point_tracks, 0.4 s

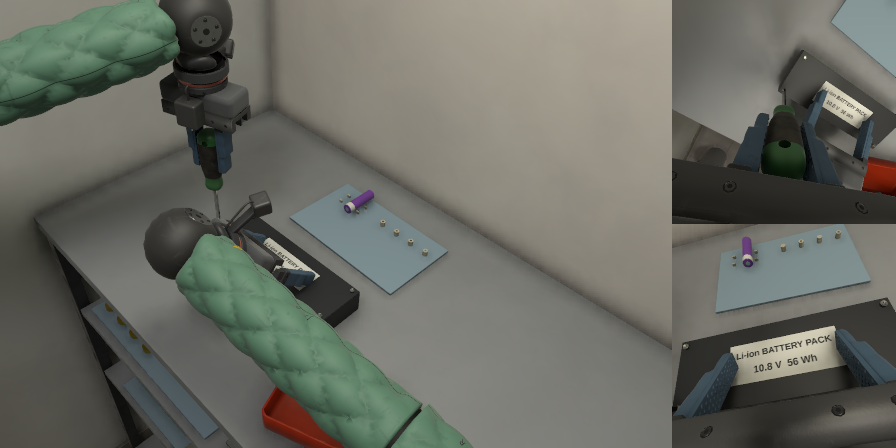R -83 53 899, 50 14 85, 72 49 -50, 100. L -178 -93 851, -4 74 67, 90 32 -29, 32. Base. Camera 698, 4 -74 -67
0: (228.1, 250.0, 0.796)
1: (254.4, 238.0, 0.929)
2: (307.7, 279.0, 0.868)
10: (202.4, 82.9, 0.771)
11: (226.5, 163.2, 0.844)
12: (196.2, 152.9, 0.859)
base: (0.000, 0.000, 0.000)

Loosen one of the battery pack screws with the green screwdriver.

0: (228.8, 251.9, 0.799)
1: (254.6, 240.0, 0.932)
2: (307.7, 281.0, 0.872)
10: (200.7, 83.8, 0.772)
11: (216.6, 157.2, 0.856)
12: (203.1, 160.7, 0.848)
